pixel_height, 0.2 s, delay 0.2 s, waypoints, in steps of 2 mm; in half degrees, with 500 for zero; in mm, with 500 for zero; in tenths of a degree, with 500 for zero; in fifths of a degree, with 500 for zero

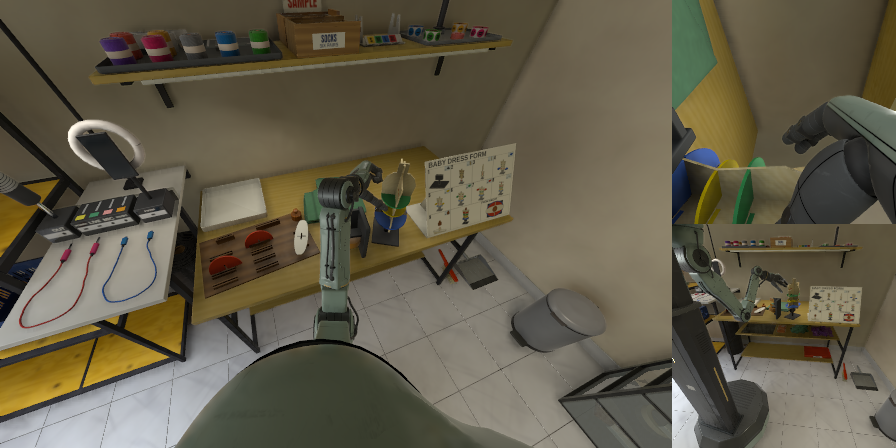R 141 474 581, 74 63 24, -14 -21 97, 115, tips 20 -13 148, 30 125 149, 8 126 150, -13 48 81. Base. Head -11 48. Camera 1543, 0 74 67, 100 0 0

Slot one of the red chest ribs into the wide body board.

R357195527494493515472t500520501i501486501m500484500r500500499 B500500501
